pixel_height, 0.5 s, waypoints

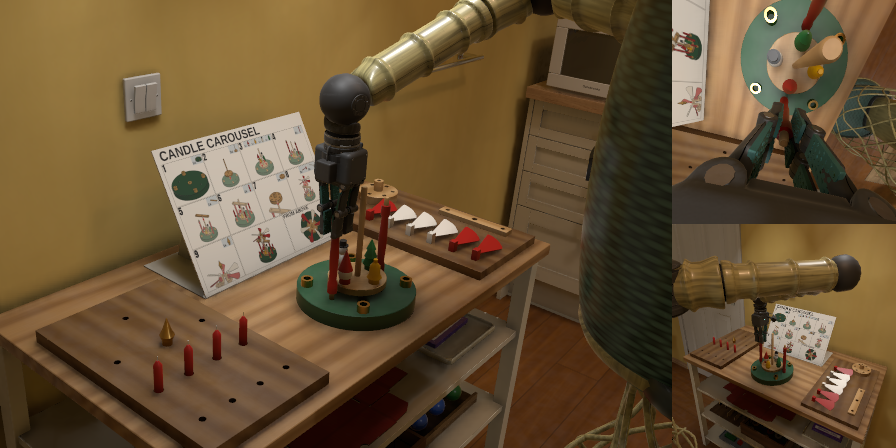R 34 564 1245, 0 100 -1, 77 0 -64, 14. Base. Camera 752, 2 41 91, 100 -6 0

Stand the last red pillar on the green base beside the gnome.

R335226182500500500486 B500500500
